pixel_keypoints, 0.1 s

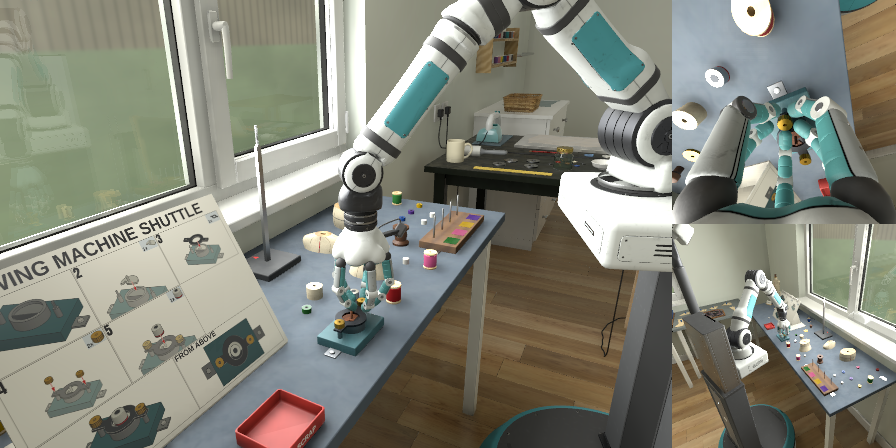R 48 144 906, 3 94 34, -31 34 -89, 26, tips 0 -20 146, 20 -7 146, 13 17 146, -11 19 146, -21 -7 146. Base. Camera 506, -3 -94 -35

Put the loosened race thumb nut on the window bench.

R524525500533604497515620504t500500500i500500500m500500500r499501501l501500500 B500500500
